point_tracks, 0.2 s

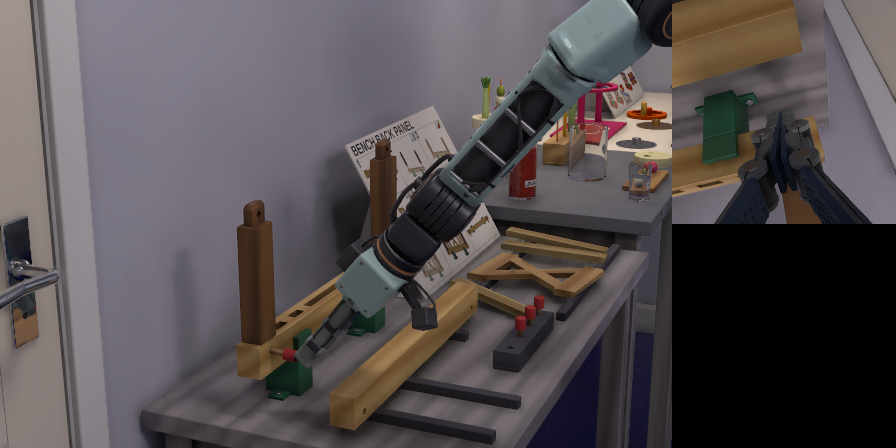R -32 165 1454, -57 67 48, -43 25 -86, 0. Base. Camera 1419, -2 -96 -28
0: (363.6, 291.3, 1.396)
1: (313.6, 347.8, 1.462)
2: (306.6, 353.2, 1.445)
base: (0.000, 0.000, 0.000)

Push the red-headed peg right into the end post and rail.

0: (348.9, 288.2, 1.408)
1: (299.4, 343.7, 1.474)
2: (292.2, 349.0, 1.457)
